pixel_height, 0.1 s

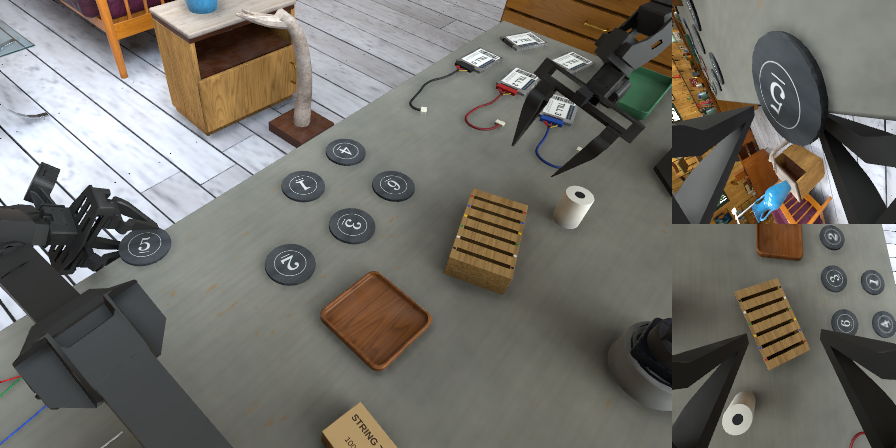R 301 403 512, -49 83 -25, -69 -20 70, 66. L -268 561 475, 63 59 50, -60 78 -17, 54. Camera 562, 4 74 67, 100 -5 0

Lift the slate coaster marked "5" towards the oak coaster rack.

R537153159500500500500 L140235001500500500494
